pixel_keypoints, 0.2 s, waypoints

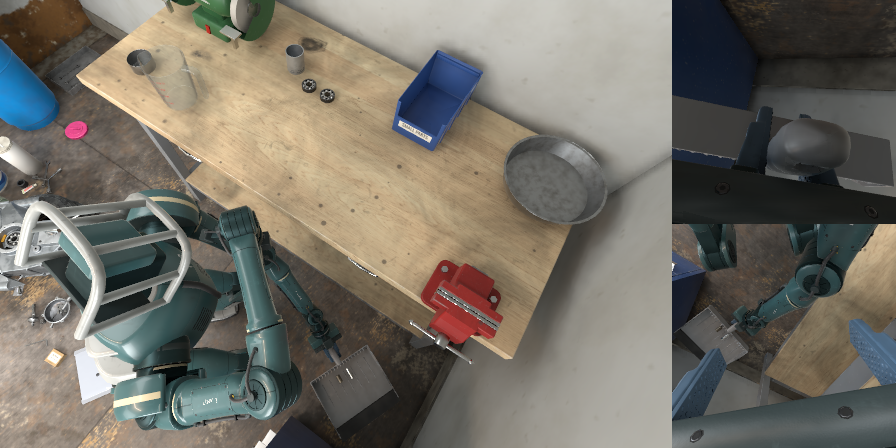R -194 80 878, -3 38 92, -19 -91 37, 110. L -5 492 1326, 38 84 39, 85 -48 22, 22. Camera 1781, 3 -39 -92

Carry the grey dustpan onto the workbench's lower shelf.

R413525513 L485660508499693505495698509
